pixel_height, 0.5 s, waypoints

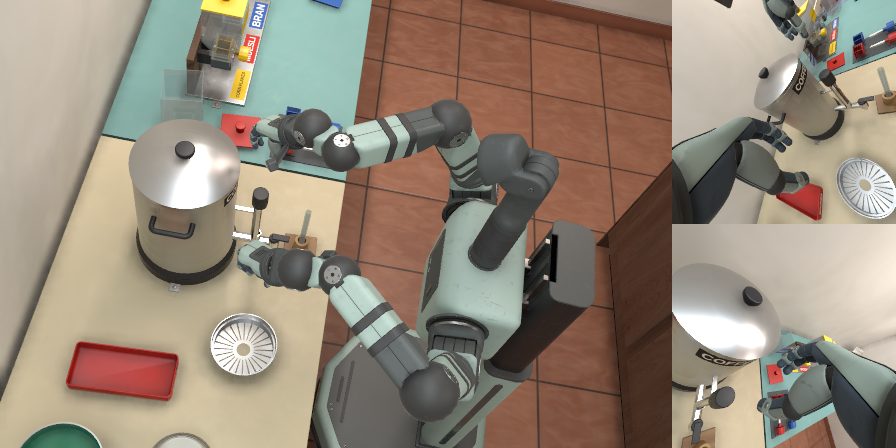R 51 1222 912, -1 100 0, -63 0 78, 46, tips 13 10 105, 20 68 106, 5 68 105, -8 34 55. L 49 1248 655, -1 100 1, 68 1 -74, 39, tips 13 -13 105, 20 -64 106, 5 -65 105, -9 -34 56. Base. Camera 1612, 13 84 52, 99 -15 0

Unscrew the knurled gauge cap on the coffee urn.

R261182309499500499498t500501500i500499500m500499500r500500500 L264296340500519500497t500498500i500501499m500501500r500500499 B500500500
